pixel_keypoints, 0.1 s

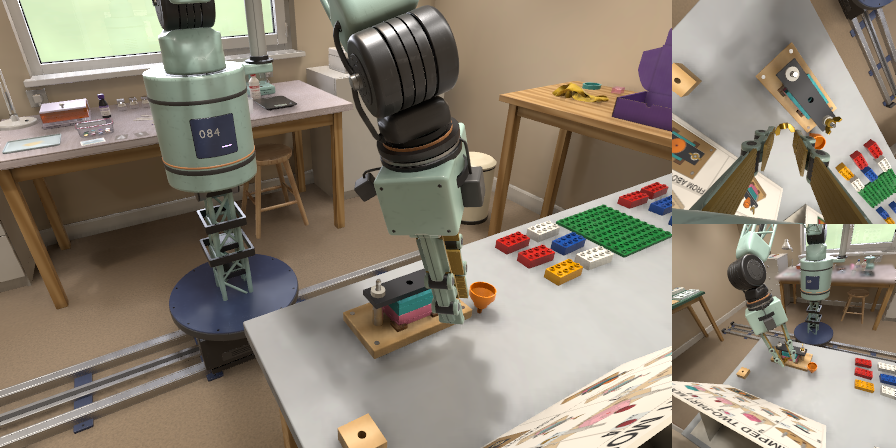R 165 103 617, 30 77 56, 35 -64 69, 37. Camera 500, -3 -87 -49

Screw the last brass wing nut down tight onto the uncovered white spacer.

R569507489604609496607567483
